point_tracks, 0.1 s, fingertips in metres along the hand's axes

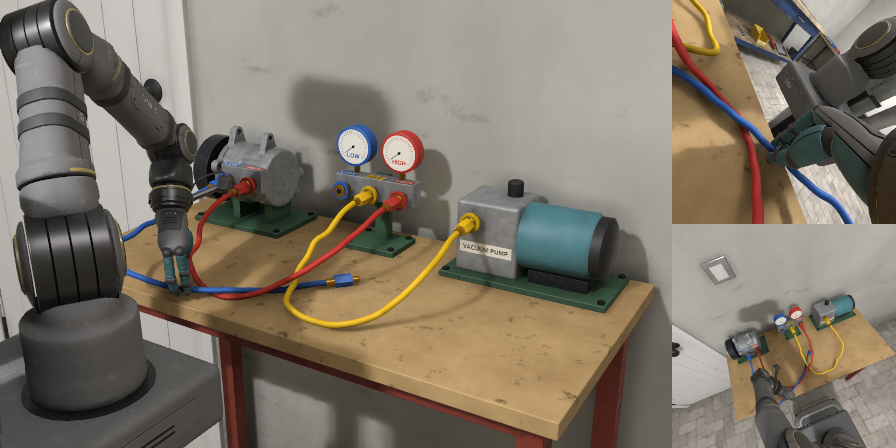R -227 92 1185, 7 94 34, -1 34 -94, 5, tips 13 27 106, 19 45 106, 4 45 107. Base. Camera 513, -2 -94 -35
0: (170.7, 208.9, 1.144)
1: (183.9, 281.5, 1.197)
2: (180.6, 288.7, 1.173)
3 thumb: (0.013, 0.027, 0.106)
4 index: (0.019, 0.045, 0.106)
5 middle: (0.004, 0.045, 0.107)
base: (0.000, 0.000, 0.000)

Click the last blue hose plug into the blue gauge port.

0: (170.8, 209.0, 1.144)
1: (183.6, 282.3, 1.195)
2: (181.0, 287.9, 1.176)
3 thumb: (0.016, 0.056, 0.095)
4 index: (0.016, 0.027, 0.099)
5 middle: (0.004, 0.034, 0.101)
